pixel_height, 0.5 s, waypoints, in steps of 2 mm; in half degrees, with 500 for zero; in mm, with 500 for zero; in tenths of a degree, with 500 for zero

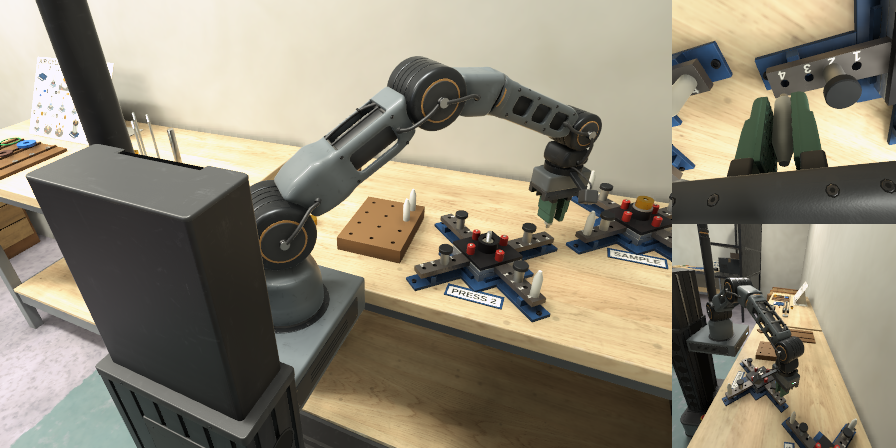R 429 509 801, -1 100 -1, -97 -1 -25, 15. Base. Camera 1465, -3 54 84, 100 5 0

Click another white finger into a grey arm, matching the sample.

R548218470500500500494 B500500500
